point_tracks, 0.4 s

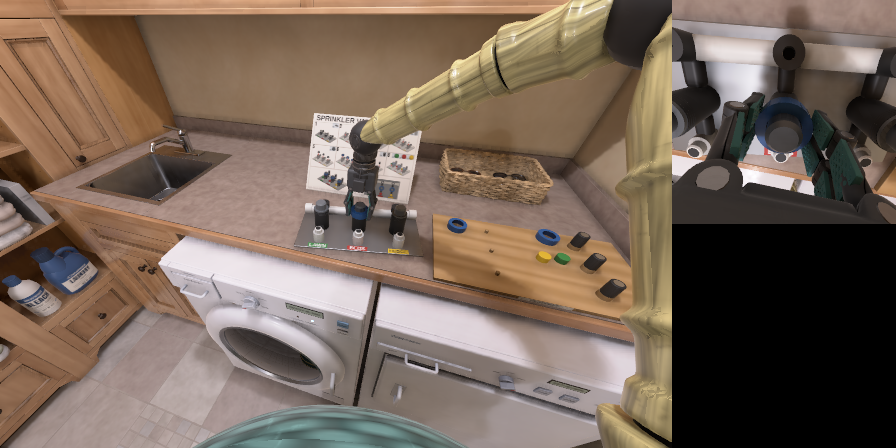R 77 -45 782, 0 77 64, 95 21 -25, 55. Base. Camera 558, 0 -76 -65
0: (361.9, 175.2, 0.705)
1: (347.8, 206.5, 0.791)
2: (370.6, 211.2, 0.772)
base: (0.000, 0.000, 0.000)

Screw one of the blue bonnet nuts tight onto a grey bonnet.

0: (361.8, 175.2, 0.705)
1: (354.1, 203.5, 0.805)
2: (364.5, 214.5, 0.760)
